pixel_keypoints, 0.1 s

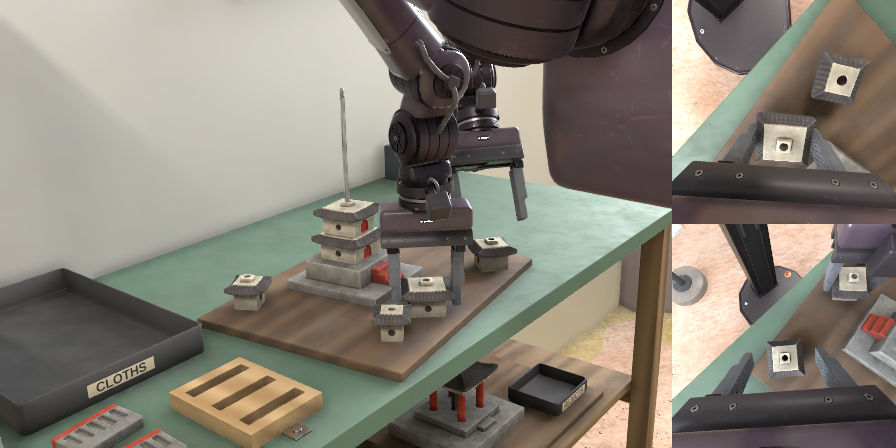R 220 -14 1105, 12 97 -20, -99 10 -11, 80. L 115 91 986, 5 95 31, -100 4 3, 64. Base. Camera 1249, -5 -95 -31

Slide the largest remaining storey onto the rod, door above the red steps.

R639365500 L586468500561611485615594514 B500500500
